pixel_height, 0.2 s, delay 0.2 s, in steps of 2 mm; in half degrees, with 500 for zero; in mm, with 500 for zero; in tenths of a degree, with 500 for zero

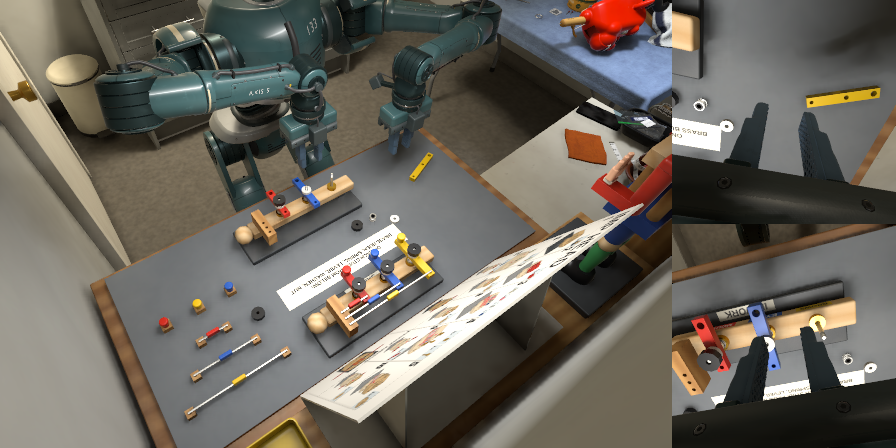R -43 682 683, 0 100 0, 82 0 57, 31. L 163 699 747, 1 100 0, 82 -1 57, 30. Base. Camera 1699, 2 80 59, 100 -2 0

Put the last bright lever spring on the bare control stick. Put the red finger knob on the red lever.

R279184505500500500500 L384179477500500500500 B500500500
